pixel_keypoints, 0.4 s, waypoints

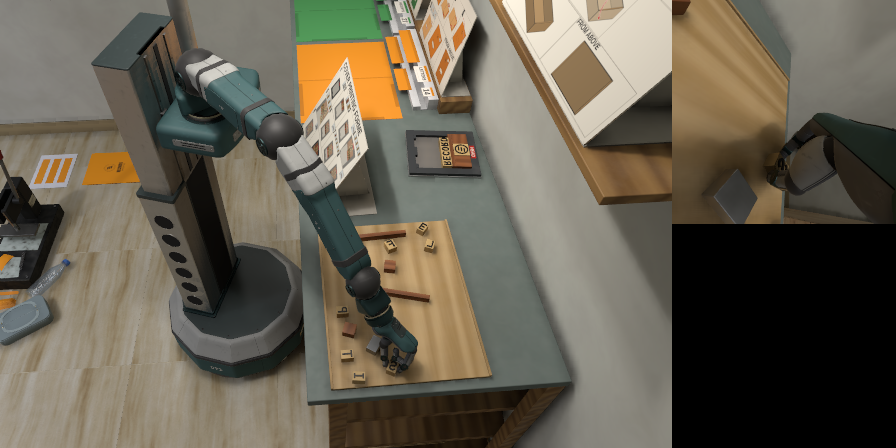R 136 331 1208, -15 85 51, 91 33 -27, 9, tips 15 29 124, 16 62 126, 7 44 67. Base. Camera 1172, 0 -63 -77

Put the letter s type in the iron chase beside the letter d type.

R563638532552707500560709504t500507499i501493498m500500500 B500500500
